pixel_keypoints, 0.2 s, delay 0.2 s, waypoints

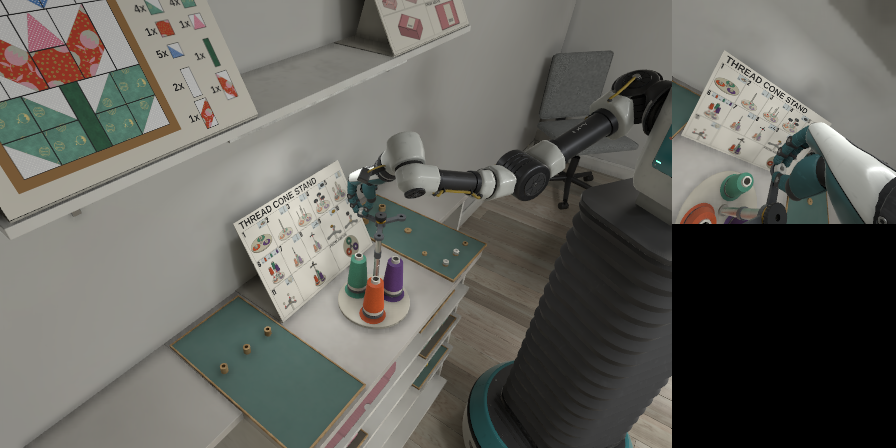R 63 -39 1107, -1 79 61, -67 -46 59, 10, tips 15 34 124, 24 56 125, 7 61 126, -10 40 63, -21 39 57. Base. Camera 941, 1 -80 -61

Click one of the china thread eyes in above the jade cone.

R526412499526477502521471497t501509498i499497499m500495499r500500496l501500498 B500500500
